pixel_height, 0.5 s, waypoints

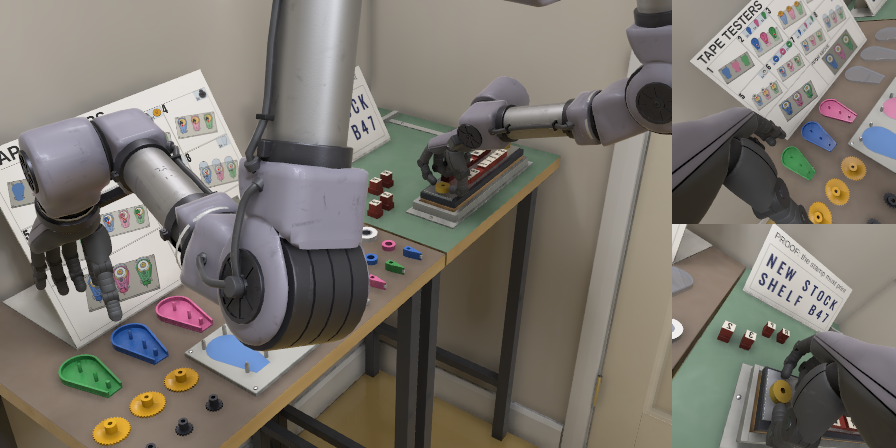R 182 662 1232, -1 100 1, -54 -1 84, 18, tips 16 23 108, 23 69 110, 5 43 74, -11 40 66, -27 38 59. L -296 541 753, 13 98 -14, 53 -19 -83, 96, tips 15 12 123, 26 -105 124, 5 -106 125, -16 -106 122, -40 -102 103. Base. Camera 708, -1 51 86, 100 2 0

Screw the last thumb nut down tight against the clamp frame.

R441187047496388489501t500500500i500500500m500500500r500500500l500500499 L100294167 B500500500
